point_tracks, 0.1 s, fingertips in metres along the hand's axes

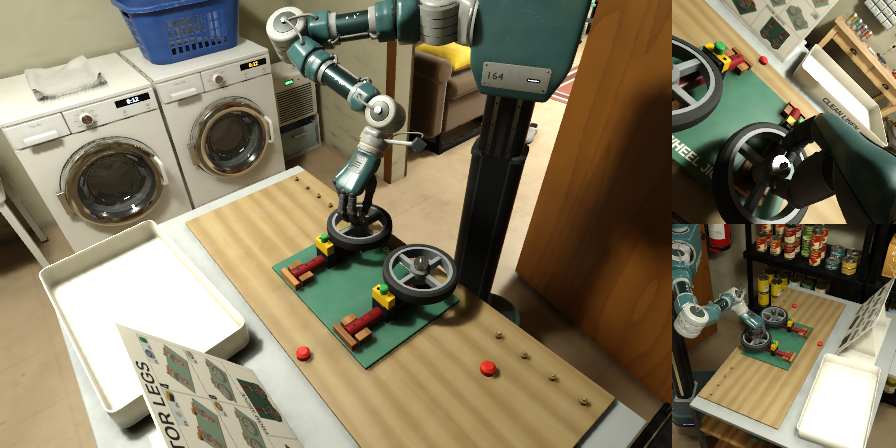R 52 -21 961, 5 77 64, -70 49 -52, 20, tips 15 29 124, 23 64 125, 6 64 125, -11 43 56, -22 42 51. Base. Camera 703, -5 -77 -64
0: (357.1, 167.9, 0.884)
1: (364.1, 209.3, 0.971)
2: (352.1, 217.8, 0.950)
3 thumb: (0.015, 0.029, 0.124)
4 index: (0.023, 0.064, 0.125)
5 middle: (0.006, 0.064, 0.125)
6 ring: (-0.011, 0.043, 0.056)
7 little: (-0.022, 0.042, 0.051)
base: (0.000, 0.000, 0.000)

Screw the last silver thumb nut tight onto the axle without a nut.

0: (357.1, 168.0, 0.883)
1: (363.1, 212.4, 0.962)
2: (352.7, 214.9, 0.957)
3 thumb: (0.017, 0.046, 0.119)
4 index: (0.022, 0.057, 0.123)
5 middle: (0.006, 0.055, 0.121)
6 ring: (-0.010, 0.042, 0.056)
7 little: (-0.021, 0.041, 0.051)
